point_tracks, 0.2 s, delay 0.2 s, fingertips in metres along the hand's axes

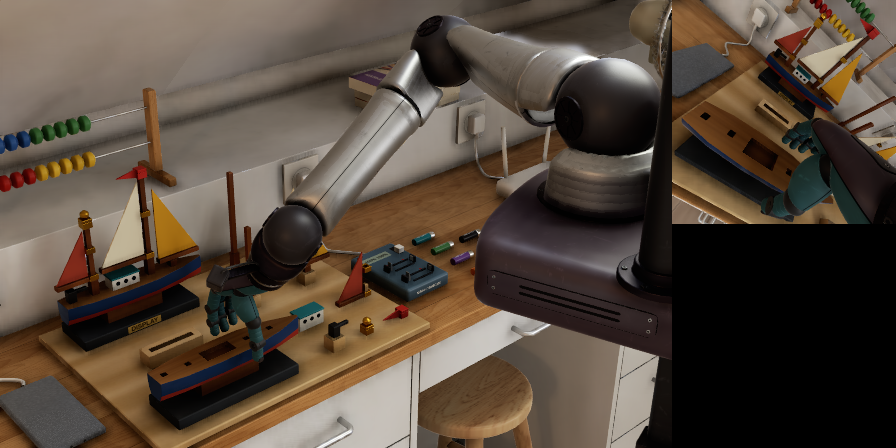R -142 165 1470, 0 89 45, -66 -33 67, 79, tips 15 0 124, 21 94 126, 4 93 125, -13 94 122, -27 96 107. Base. Camera 891, -1 -90 -45
0: (232.3, 264.9, 1.417)
1: (257.1, 352.4, 1.437)
2: (215.9, 324.3, 1.504)
3 thumb: (0.015, 0.000, 0.124)
4 index: (0.021, 0.094, 0.126)
5 middle: (0.004, 0.093, 0.125)
6 ring: (-0.013, 0.094, 0.122)
7 little: (-0.027, 0.096, 0.107)
base: (0.000, 0.000, 0.000)

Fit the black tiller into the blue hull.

0: (299.2, 238.8, 1.470)
1: (320.2, 324.6, 1.488)
2: (278.1, 298.4, 1.555)
3 thumb: (0.015, -0.001, 0.124)
4 index: (0.021, 0.093, 0.125)
7 little: (-0.027, 0.096, 0.106)
